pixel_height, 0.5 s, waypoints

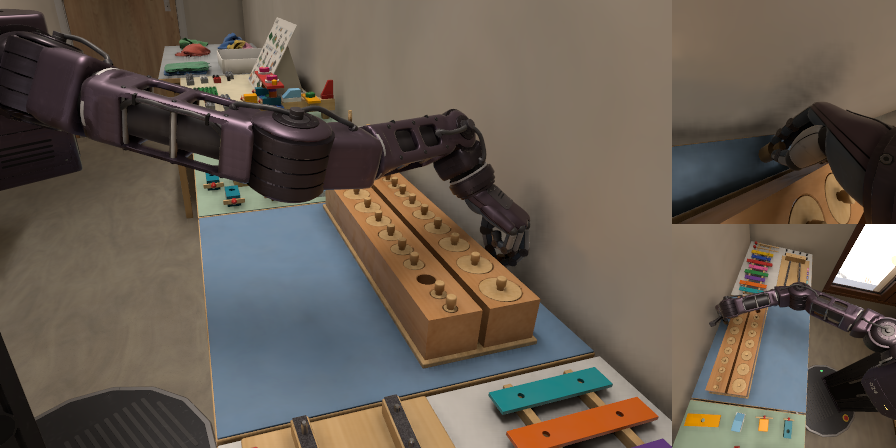R 246 381 640, 0 100 0, 87 0 -48, 4, tips 12 30 104, 21 47 106, 5 48 105, -8 34 53, -18 33 48. Base. Camera 423, 0 45 89, 100 1 0

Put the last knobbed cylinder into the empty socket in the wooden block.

R502224097500497500496t501508498i498493498m500497499r500500497l500500497 B500500500
